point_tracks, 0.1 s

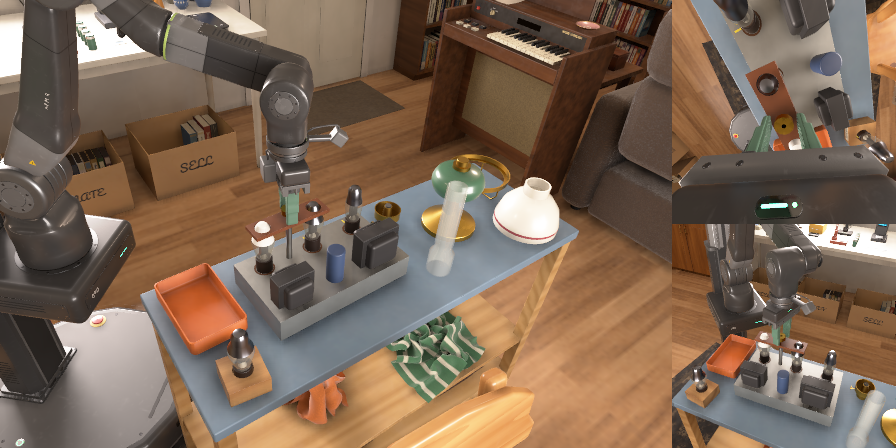R -86 -25 928, -5 77 64, 31 62 -72, 36. Camera 747, 5 -77 -64
0: (286.9, 152.4, 0.851)
1: (283.9, 199.8, 0.948)
2: (291.6, 218.5, 0.908)

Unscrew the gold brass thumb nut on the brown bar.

0: (286.9, 152.0, 0.851)
1: (287.2, 205.6, 0.935)
2: (288.2, 212.4, 0.919)
